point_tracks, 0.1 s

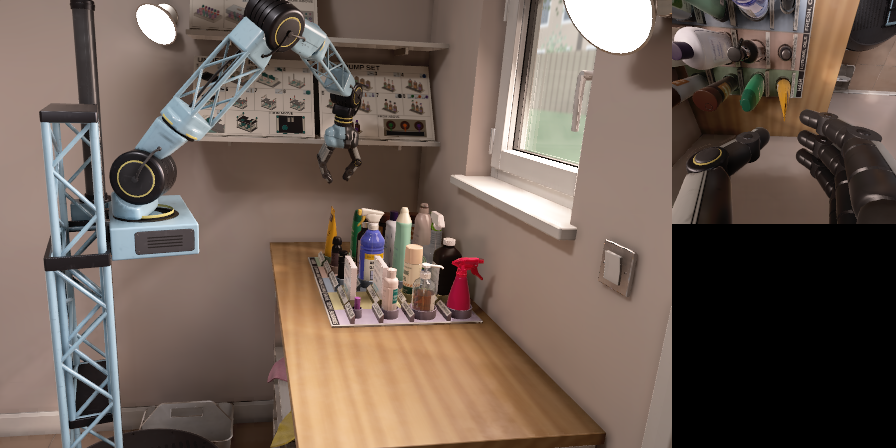R 4 -171 1878, -11 89 44, -98 -3 -18, 37, tips 0 -31 176, 30 29 179, 0 29 179, -30 29 178. Camera 644, 4 -97 -25
0: (340.1, 139.4, 1.825)
1: (344.4, 173.3, 1.883)
2: (328.1, 172.6, 1.873)
3: (0.000, -0.031, 0.176)
4: (0.030, 0.029, 0.179)
5: (0.000, 0.029, 0.179)
6: (-0.030, 0.029, 0.178)

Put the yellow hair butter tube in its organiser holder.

done
